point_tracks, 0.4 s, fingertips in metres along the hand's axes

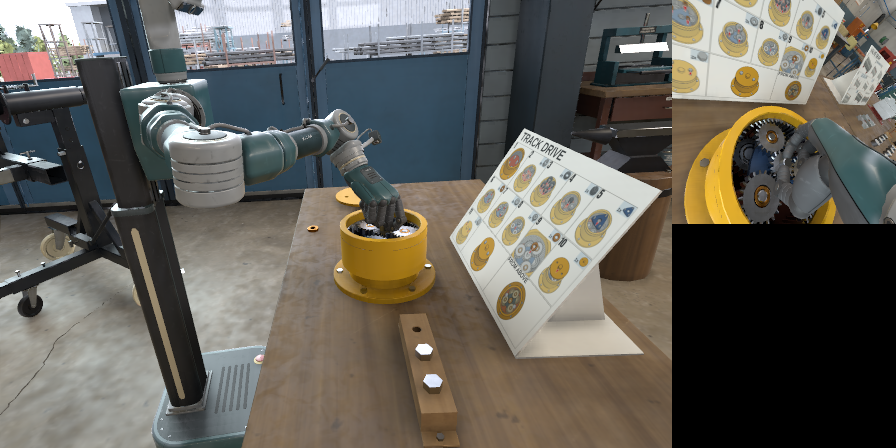R 95 15 827, 7 92 39, 70 24 -68, 1, tips 17 37 106, 19 61 107, 6 45 63, -10 43 56, -22 42 51. Base. Camera 453, -6 -91 -40
0: (379.9, 173.8, 0.780)
1: (377.2, 228.8, 0.835)
2: (385.2, 231.4, 0.820)
3 thumb: (0.017, 0.037, 0.106)
4 index: (0.019, 0.061, 0.107)
5 middle: (0.006, 0.045, 0.063)
6 ring: (-0.010, 0.043, 0.056)
7 little: (-0.022, 0.042, 0.051)
base: (0.000, 0.000, 0.000)

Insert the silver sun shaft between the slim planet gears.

0: (379.9, 173.7, 0.780)
1: (376.0, 228.3, 0.837)
2: (386.5, 231.7, 0.818)
3 thumb: (0.017, 0.031, 0.106)
4 index: (0.019, 0.067, 0.107)
5 middle: (0.006, 0.045, 0.064)
7 little: (-0.021, 0.041, 0.051)
